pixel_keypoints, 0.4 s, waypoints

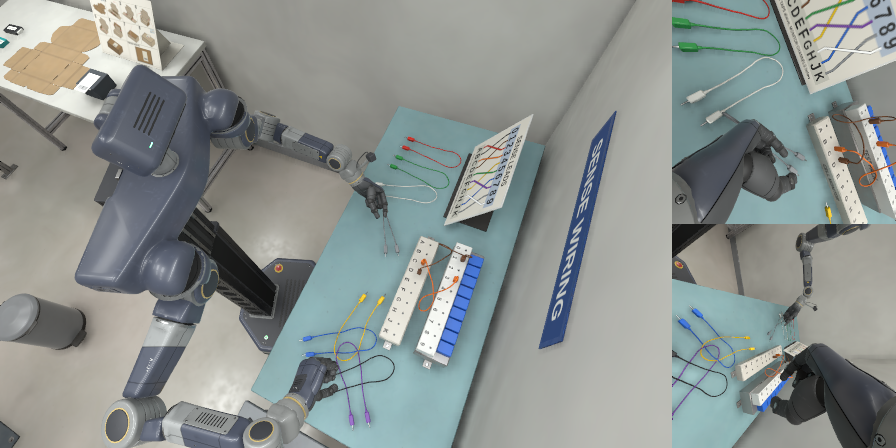R -8 355 851, 66 29 69, -6 -90 44, 14, tips 15 26 124, 15 68 125, 6 43 74, -10 40 66, -22 39 59. L 153 -34 1247, 27 96 -10, -67 11 -73, 14, tips 14 -26 124, 15 -67 126, 7 -44 74, -10 -41 66, -21 -39 60. Base. Camera 1222, -12 -43 -89

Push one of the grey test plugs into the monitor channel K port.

R457726501496736503495717499t500500500i500500500m500500500r500500500l500500500 L543447492544499517549498505t500500500i500500500r500500500l500500500 B500500500
